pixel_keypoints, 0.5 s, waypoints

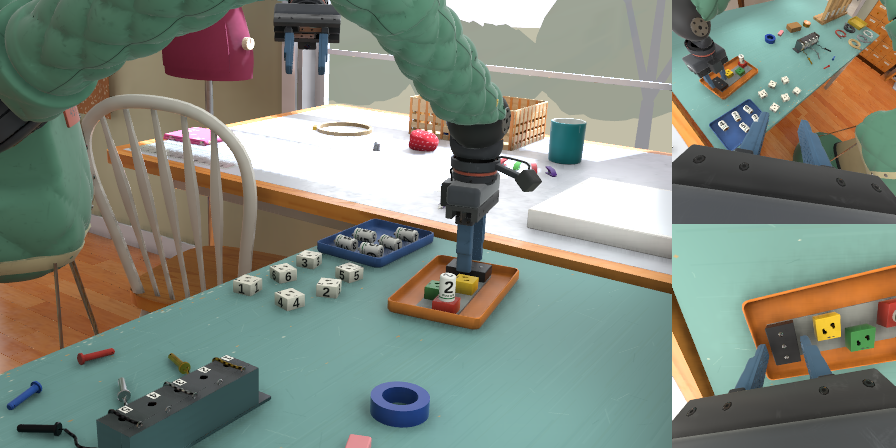R 197 49 1228, -1 95 31, -43 28 -86, 45. L -50 -259 1359, -1 84 -54, -100 -3 -1, 42. Camera 1193, 2 -95 -30

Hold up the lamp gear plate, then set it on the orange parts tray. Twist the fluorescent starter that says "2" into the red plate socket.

R640355481641468482628486481 L471185500
